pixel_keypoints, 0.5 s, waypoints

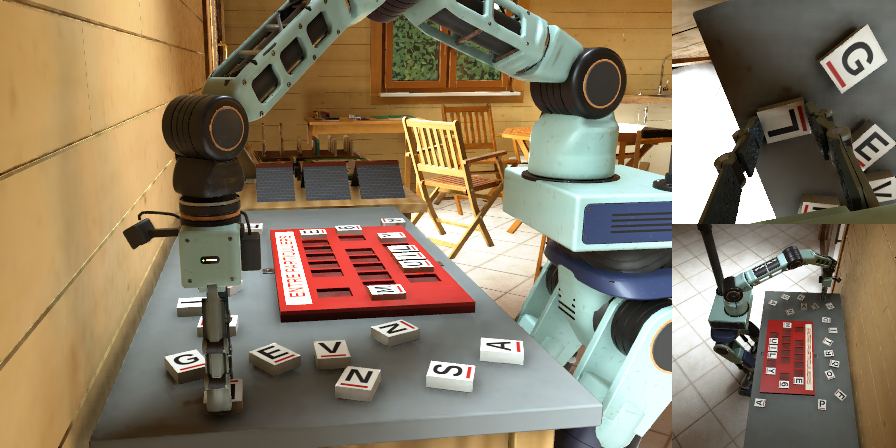R -130 173 740, 1 97 23, -13 -23 97, 53. Base. Camera 359, 0 -97 -23

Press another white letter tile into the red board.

R380540499384712505387677493
